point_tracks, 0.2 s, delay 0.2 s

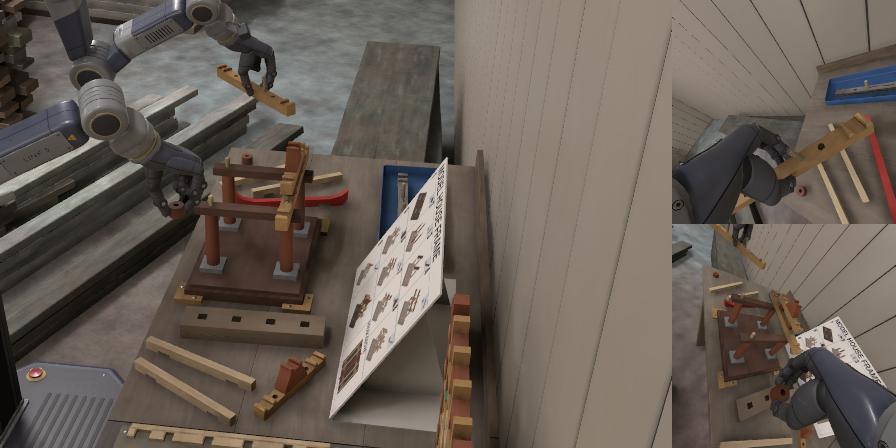R -260 -30 1511, -2 85 52, 77 -32 55, 18, tips 16 29 124, 24 62 125, 6 63 125, -10 43 56, -22 42 51. L -169 -293 1998, -1 86 52, -78 32 -55, 17, tips 14 -30 124, 24 -61 125, 6 -62 125, -10 -43 56, -22 -42 51. Base. Camera 1026, 3 -85 -52
0: (169.9, 138.2, 1.448)
1: (164.9, 208.1, 1.500)
2: (185.3, 200.9, 1.521)
3: (0.016, 0.029, 0.124)
4: (0.024, 0.062, 0.125)
5: (0.006, 0.063, 0.125)
6: (-0.010, 0.043, 0.056)
7: (-0.022, 0.042, 0.051)
10: (254.8, 33.7, 1.936)
11: (249.3, 89.3, 1.988)
12: (263.5, 85.2, 2.008)
13: (0.014, -0.030, 0.124)
14: (0.024, -0.061, 0.125)
15: (0.006, -0.062, 0.125)
16: (-0.010, -0.043, 0.056)
17: (-0.022, -0.042, 0.051)
base: (0.000, 0.000, 0.000)

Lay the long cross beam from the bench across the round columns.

0: (177.8, 141.4, 1.450)
1: (175.8, 209.6, 1.506)
2: (188.2, 205.3, 1.519)
3: (0.017, 0.037, 0.122)
4: (0.023, 0.058, 0.124)
5: (0.006, 0.059, 0.124)
7: (-0.021, 0.041, 0.052)
10: (260.3, 36.2, 1.938)
11: (256.9, 90.8, 1.994)
12: (265.5, 88.3, 2.006)
13: (0.016, -0.044, 0.120)
14: (0.023, -0.054, 0.123)
15: (0.006, -0.056, 0.122)
16: (-0.011, -0.043, 0.056)
base: (0.002, 0.000, -0.001)
